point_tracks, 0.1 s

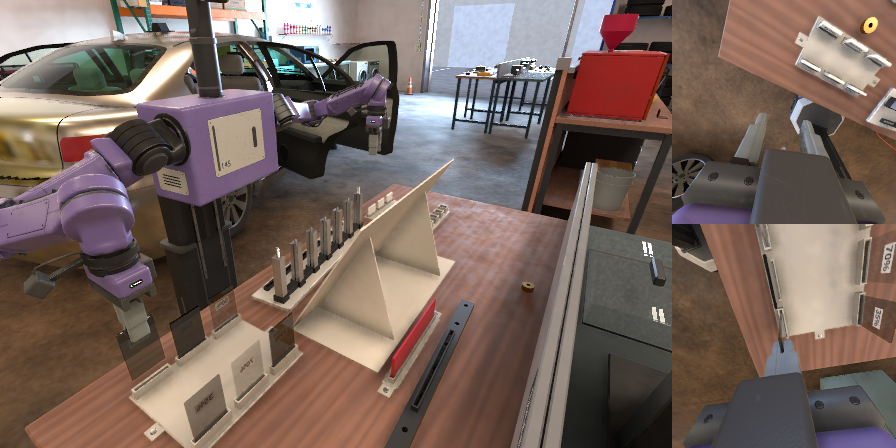R -315 166 578, 1 89 45, 83 25 -51, 3. L 140 -269 1321, 0 90 44, -33 42 -85, 46. Base. Camera 537, -1 -89 -45
0: (114.4, 264.4, 0.524)
1: (131.8, 325.6, 0.583)
2: (139.7, 331.2, 0.572)
10: (375.3, 114.5, 1.268)
11: (371.6, 151.0, 1.293)
12: (376.0, 146.5, 1.349)
base: (0.000, 0.000, 0.000)

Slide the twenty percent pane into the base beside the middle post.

0: (105.9, 238.4, 0.504)
1: (125.3, 304.7, 0.563)
2: (132.4, 309.5, 0.553)
10: (375.4, 114.6, 1.269)
11: (371.7, 151.0, 1.295)
12: (376.0, 146.4, 1.350)
